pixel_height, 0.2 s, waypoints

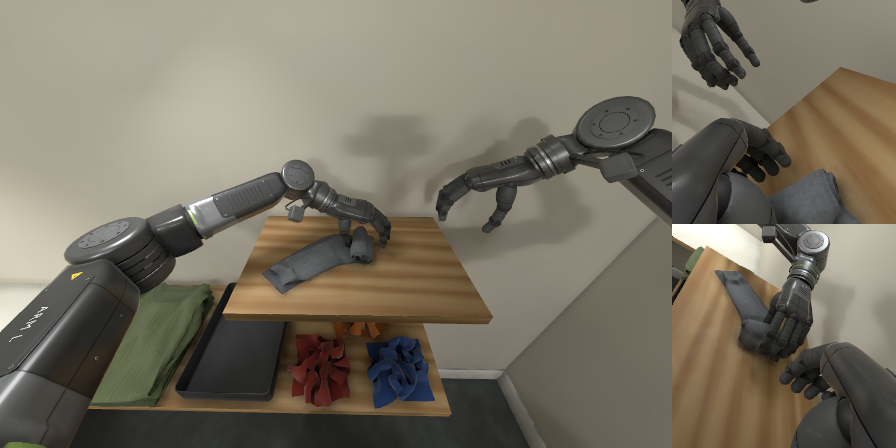R 258 255 369, -13 99 5, -93 -14 34, 70, tips 14 4 124, 21 89 125, 4 89 126, -13 89 122, -27 89 109. L 75 349 405, 34 94 -5, -93 35 12, 54, tips 15 -12 124, 21 -81 126, 4 -81 125, -12 -80 121, -27 -82 109. Base. Head 0 35. Camera 707, 0 58 81, 100 0 0

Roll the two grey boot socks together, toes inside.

R464219453500500500501t500500500i500500500m500500500r500500500l499502499 L365243358501500507506t501505500i500500500m501500500r500500500l500500500 B500500500
